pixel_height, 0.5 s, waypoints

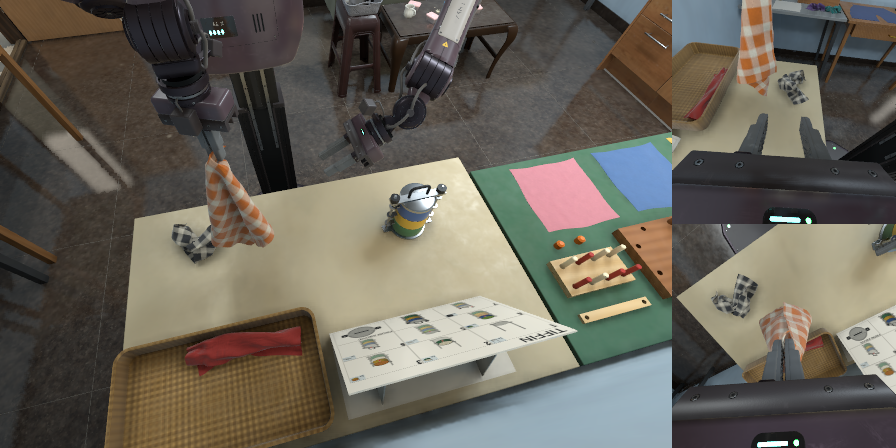R -213 430 402, 2 100 -4, 98 -3 -18, 3. L -16 563 496, -83 50 -24, -28 0 96, 40. Base. Camera 844, 1 86 51, 100 -1 0

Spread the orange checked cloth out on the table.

R214150415502530500497 L326162281 B500500500
